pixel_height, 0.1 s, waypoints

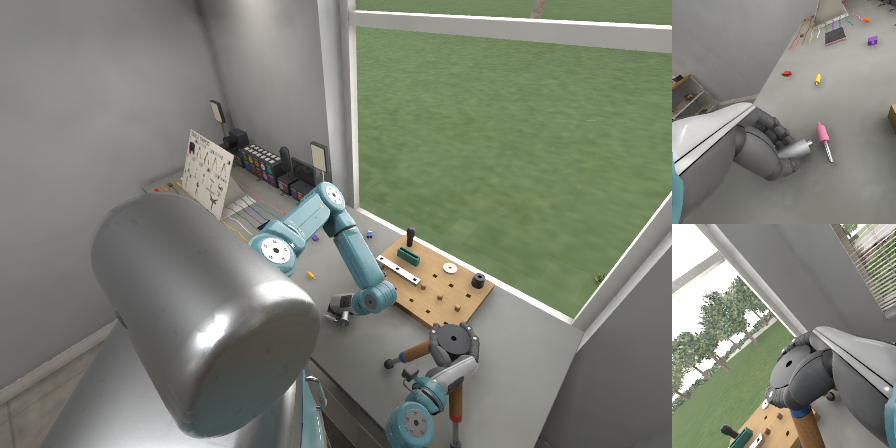R 208 630 369, 9 9 99, 100 2 -9, 35, tips 16 21 123, 24 74 124, 7 68 124. L -24 842 567, 4 96 27, 99 0 -16, 18, tips 15 -29 124, 24 -62 125, 7 -62 125. Base. Camera 863, -4 65 76, 100 6 0

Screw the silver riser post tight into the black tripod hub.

R449329232500500497485t500521496i499488498m499491496 L344310024500499500485t502480494i498510497m500509496 B500500500
